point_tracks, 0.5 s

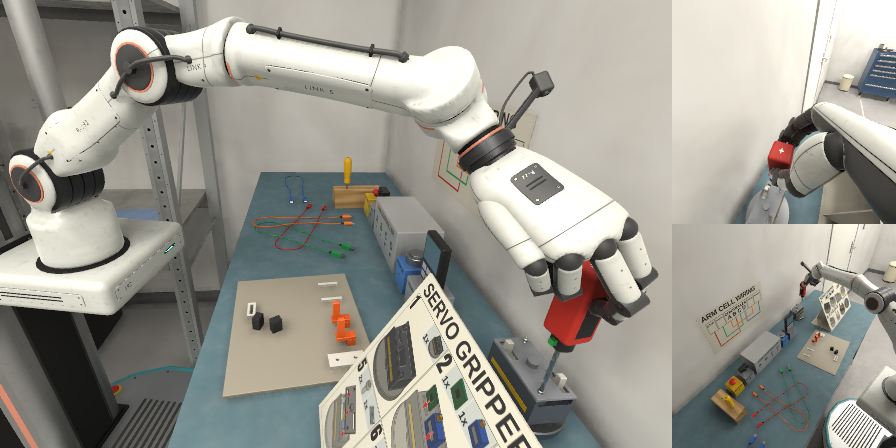R 307 73 407, 50 72 48, 23 43 -87, 36, tips 21 38 176, 34 96 177, 9 96 178, -14 61 79, -31 59 72. Base. Camera 518, 4 -90 -44
0: (569.0, 210.4, 0.349)
1: (564.9, 269.9, 0.431)
2: (605.7, 296.5, 0.382)
3: (0.021, 0.038, 0.176)
4: (0.034, 0.096, 0.177)
5: (0.009, 0.096, 0.178)
6: (-0.014, 0.061, 0.079)
7: (-0.031, 0.059, 0.072)
base: (0.000, 0.000, 0.000)

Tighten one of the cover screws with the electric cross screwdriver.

0: (567.7, 214.5, 0.351)
1: (568.1, 276.2, 0.427)
2: (597.6, 296.0, 0.391)
3: (0.022, 0.064, 0.169)
4: (0.032, 0.083, 0.174)
5: (0.009, 0.082, 0.174)
6: (-0.014, 0.062, 0.079)
7: (-0.030, 0.059, 0.072)
